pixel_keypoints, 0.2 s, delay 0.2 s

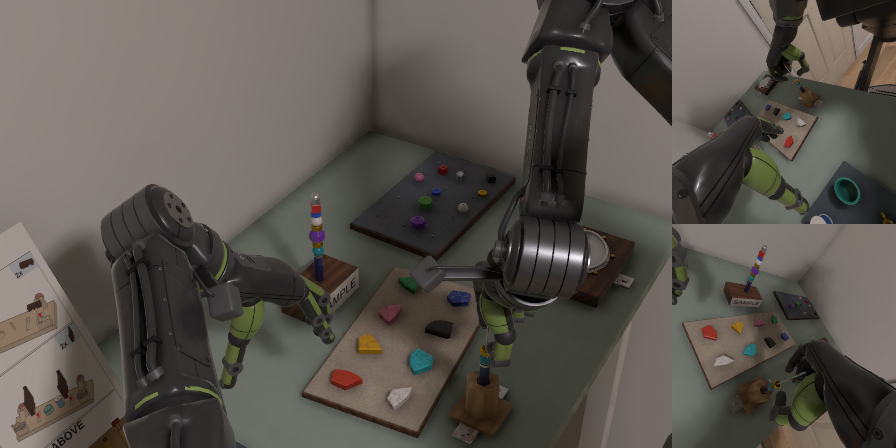R 169 130 993, 3 82 57, -6 -57 82, 17, tips 17 24 106, 17 70 108, 6 44 74, -10 41 64, -22 40 58. L -61 136 947, 5 82 57, -83 35 -44, 96, tips 15 12 123, 21 -106 124, 4 -106 125, -13 -107 122, -28 -104 102. Base. Camera 789, -3 -82 -57

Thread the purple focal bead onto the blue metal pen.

R664461463659621463652583468t500500501i500501500m500500500r500499502l501499501 L430555500393727500487658500 B500500500
